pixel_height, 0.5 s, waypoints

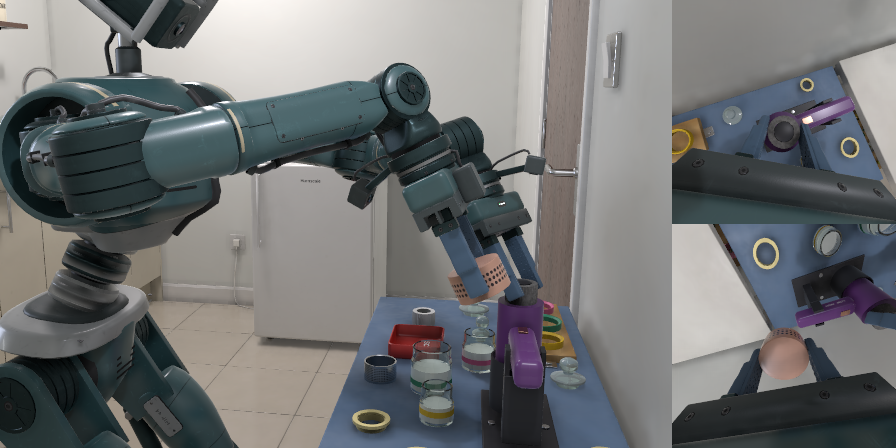R 151 207 744, 44 89 -13, 27 1 96, 56. L 241 263 902, 39 85 -35, -68 1 -74, 41. Base. Camera 435, 0 20 98, 100 0 0

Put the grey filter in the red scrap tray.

R477276228500500500490 L523265199500500500498 B500500500
